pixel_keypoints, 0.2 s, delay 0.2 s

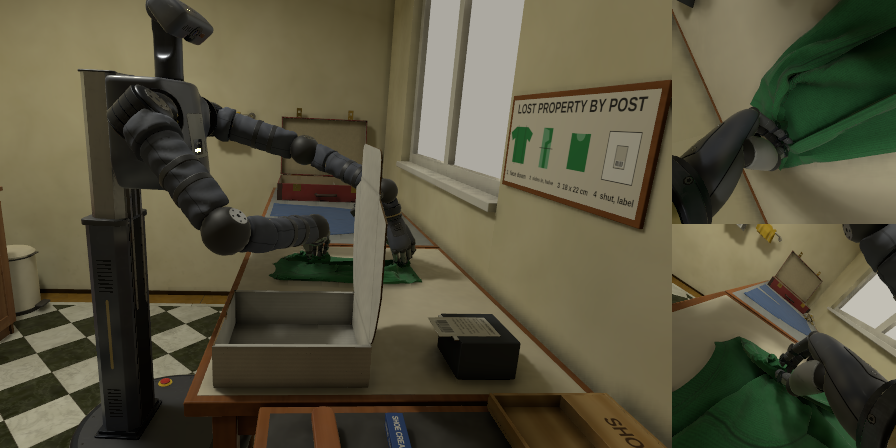R -78 96 1316, -5 78 63, 0 -63 78, 0, tips 17 45 122, 22 60 126, 4 56 125, -12 52 122, -28 54 109. L 186 110 1345, 14 67 73, -28 -68 68, 0, tips 14 -51 120, 22 -60 127, 3 -55 125, -12 -49 122, -27 -52 110. Base. Camera 442, 5 -97 -23

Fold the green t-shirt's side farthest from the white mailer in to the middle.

R473506492472553496474547495t501516493i499486495m500495498r500500500l500501500 L558519492558551496560558497t503494497i498515495m501504497r500500500l500500500 B500500500
